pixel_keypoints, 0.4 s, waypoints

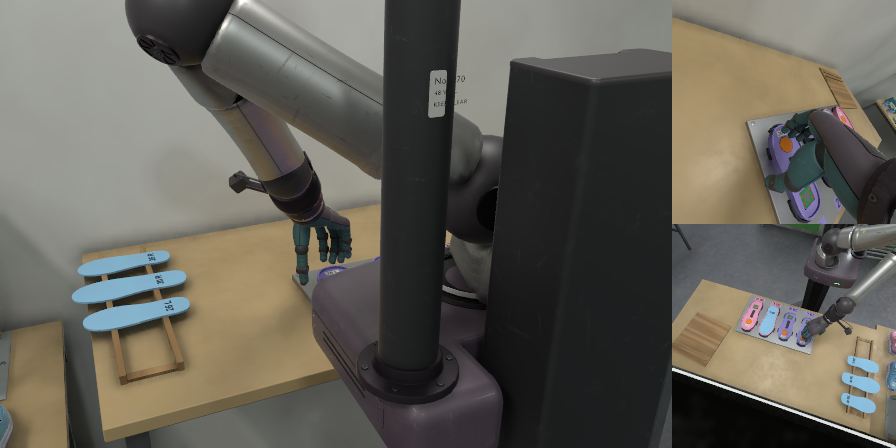R -35 72 1073, 1 92 40, 42 -36 83, 71, tips 15 4 125, 21 90 126, 4 90 126, -12 91 122, -27 89 109. Base. Camera 555, -1 -92 -40

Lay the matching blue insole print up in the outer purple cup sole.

R371480462375599460382561466t500499500i500500500m500499500r500500500l499504499 B500500500
